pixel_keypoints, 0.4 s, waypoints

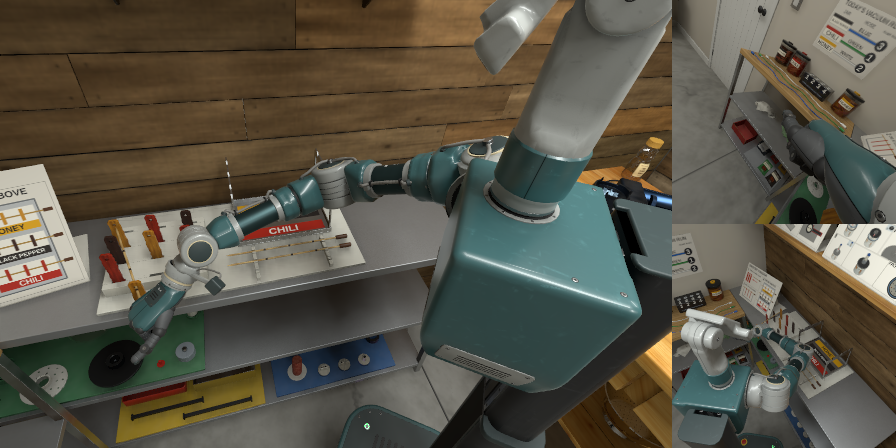R -355 248 717, -10 87 48, -70 29 -66, 0, tips 54 100 78, 23 47 56, 5 45 53, -12 42 47, -29 43 48. Base. Camera 760, 7 -74 -67

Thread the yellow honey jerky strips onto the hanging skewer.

R315614502329677503318684503i500502499m500502499r500501499l500501500 B500500500
